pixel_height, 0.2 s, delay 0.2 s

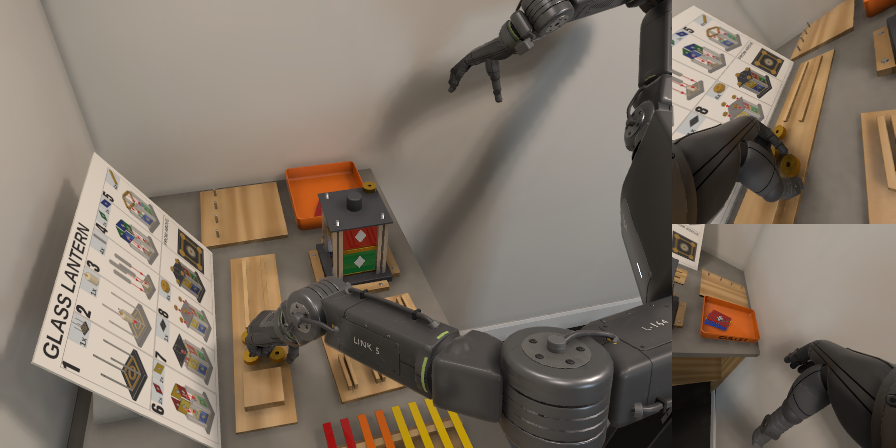R 282 444 960, 0 100 0, -85 0 53, 81, tips 13 -10 103, 18 89 104, 3 90 105, -11 90 102, -24 88 86. L -100 672 490, 0 100 0, 86 0 -51, 22, tips 12 -15 104, 13 -63 105, 6 -36 62, -8 -34 56, -18 -33 50. Base. Camera 695, -1 64 77, 100 1 0

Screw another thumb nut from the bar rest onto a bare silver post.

R474091251500500500500 L277351021500500500493t500495500i500505500m500500500r500500500l500500500
